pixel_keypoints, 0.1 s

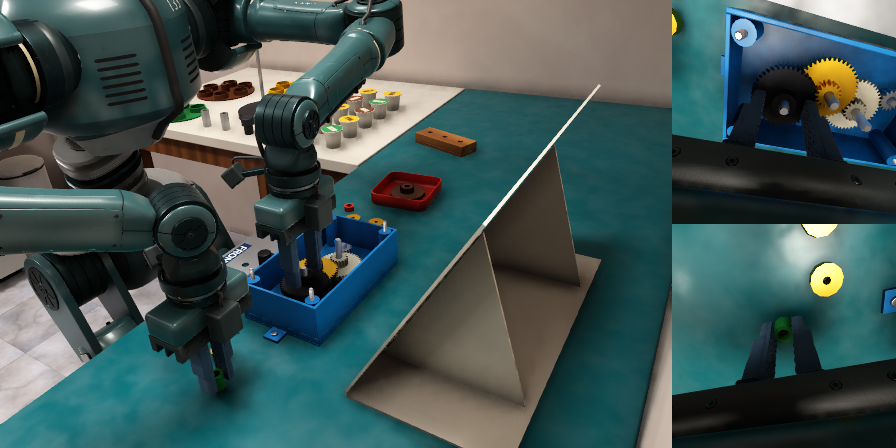R -140 177 656, 6 87 49, 54 -44 72, 17. L -44 61 759, 7 87 49, 54 -44 72, 38. Base. Camera 487, -7 -87 -49

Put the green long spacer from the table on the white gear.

R356559475366702479386676475 L457415487 B500500500
